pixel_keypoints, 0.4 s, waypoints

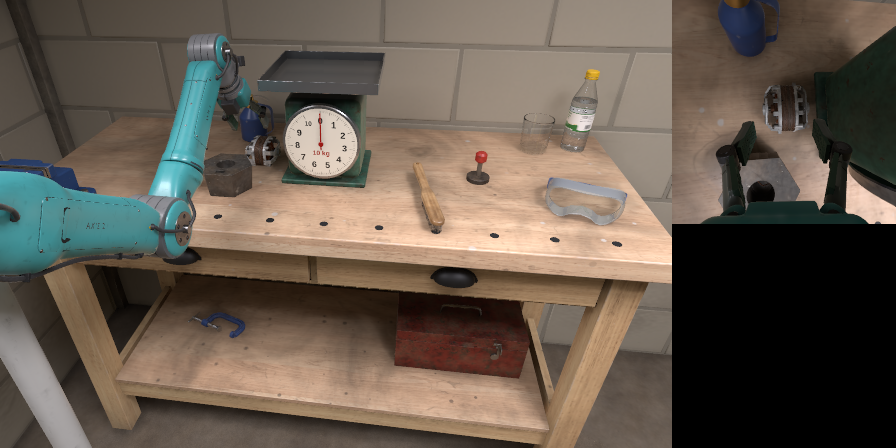R -216 -252 1196, 20 45 87, 98 -4 -21, 70. Camera 572, -1 -83 -55

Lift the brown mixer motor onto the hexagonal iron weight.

R408325548409372543440368545
